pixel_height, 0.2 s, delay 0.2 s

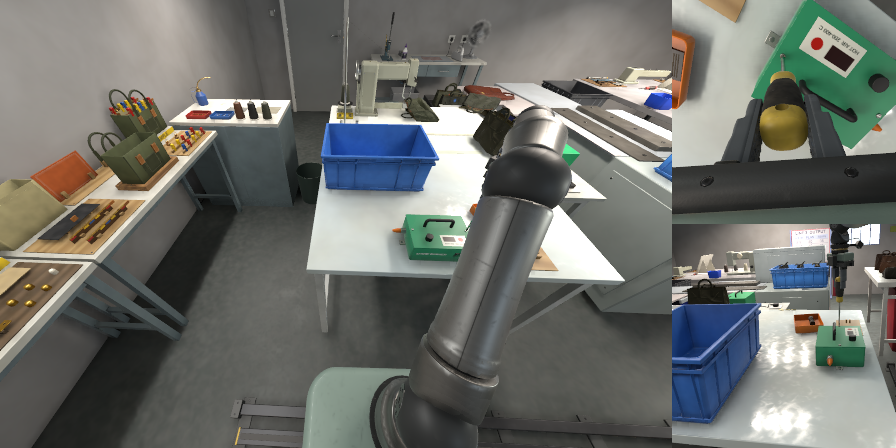R 484 449 560, 0 100 0, -83 0 -56, 31. Base. Camera 703, 0 72 69, 100 0 0

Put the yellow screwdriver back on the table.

R487189264500467500497 B500500500
